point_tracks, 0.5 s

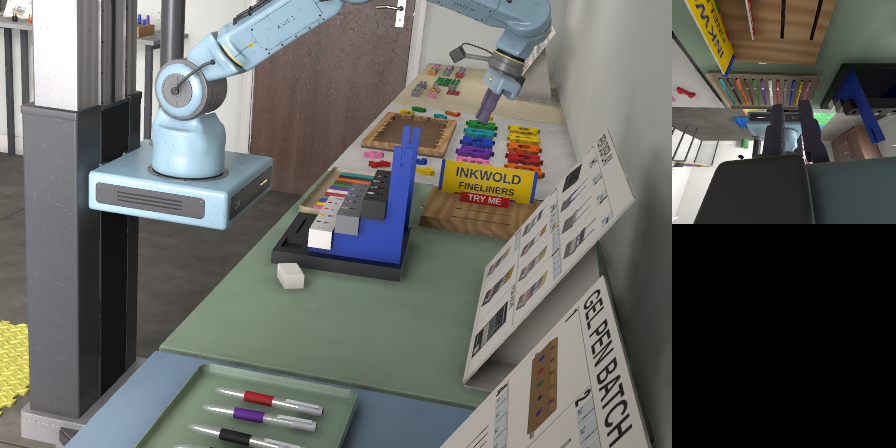R 282 -211 1601, -38 87 32, 5 37 -93, 15. Base. Camera 494, 9 -94 -31
0: (509.2, 54.9, 1.563)
1: (479.6, 111.0, 1.618)
2: (483.5, 115.4, 1.585)
base: (0.000, 0.000, 0.000)

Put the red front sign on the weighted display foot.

0: (519.4, 115.2, 1.643)
1: (490.3, 165.6, 1.702)
2: (489.9, 169.6, 1.669)
